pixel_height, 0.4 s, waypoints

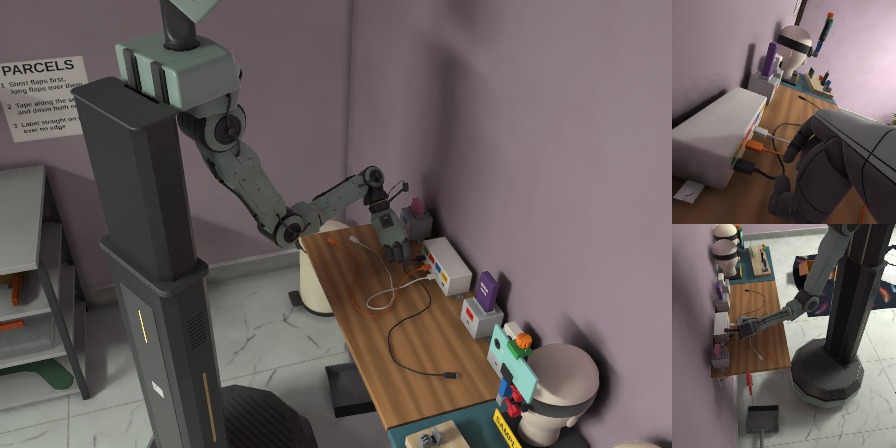R 228 1208 1428, 31 95 -8, 16 -14 -98, 10, tips 22 36 129, 23 77 131, 8 52 89, -13 49 79. Base. Camera 1244, 1 60 80, 100 -2 0

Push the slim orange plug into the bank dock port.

R401256048500494500504t500496500i500504500m500500501r500500499 B500500500
